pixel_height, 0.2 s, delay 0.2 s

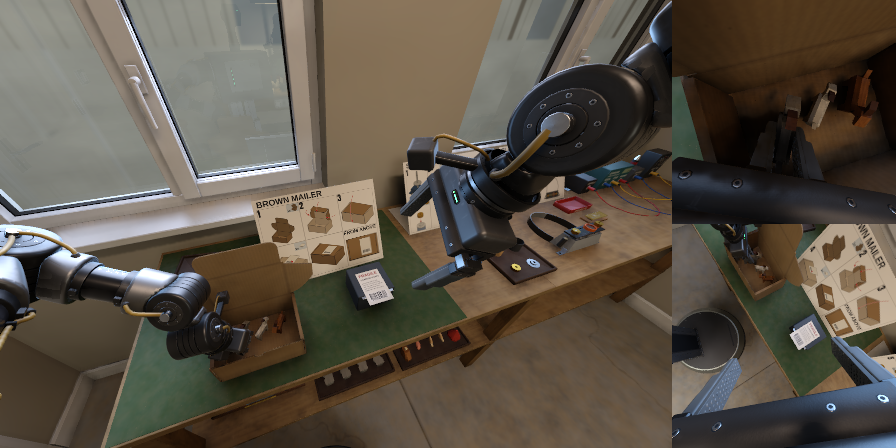R 117 245 245, -32 90 29, 1 -30 95, 110. L -252 644 282, 6 93 37, 99 0 -16, 20. Base. Camera 685, 0 65 76, 100 0 0

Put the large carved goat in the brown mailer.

R415242440 L241338039500500500515 B500500500
